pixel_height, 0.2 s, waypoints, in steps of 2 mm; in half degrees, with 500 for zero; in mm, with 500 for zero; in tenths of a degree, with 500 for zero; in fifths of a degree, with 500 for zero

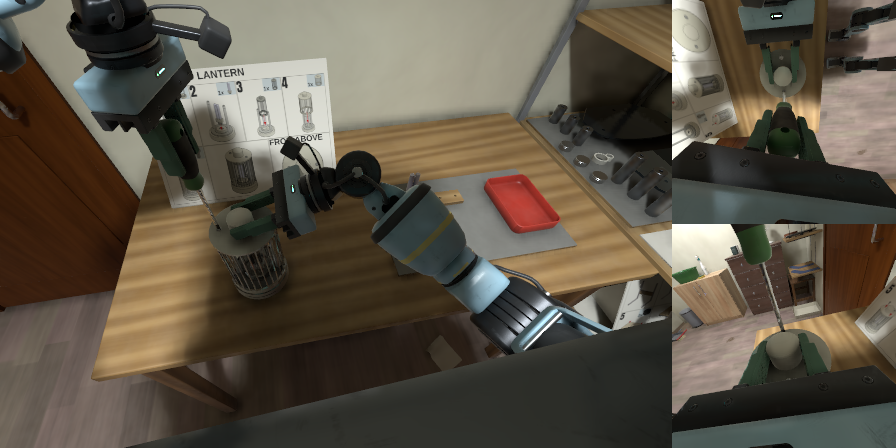R -159 394 314, -93 30 -18, -19 1 98, 40. L -196 251 306, 0 100 1, -12 1 -99, 32. Base. Head -12 52. Camera 1340, 0 79 61, 100 0 0

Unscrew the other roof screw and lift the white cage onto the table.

R239219473500500500461 L181156543500445499468 B500500500
